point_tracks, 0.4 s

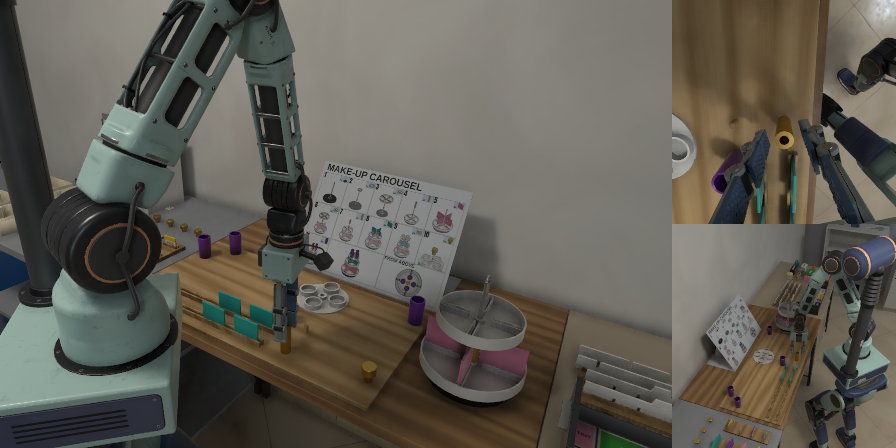R -99 199 933, -5 92 40, -25 37 -89, 42. Base. Camera 639, 5 -91 -40
0: (285.4, 270.2, 0.885)
1: (290.2, 314.7, 0.960)
2: (279.3, 332.3, 0.905)
base: (0.000, 0.000, 0.000)

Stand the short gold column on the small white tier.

0: (285.3, 270.3, 0.886)
1: (286.9, 320.2, 0.943)
2: (283.1, 326.5, 0.923)
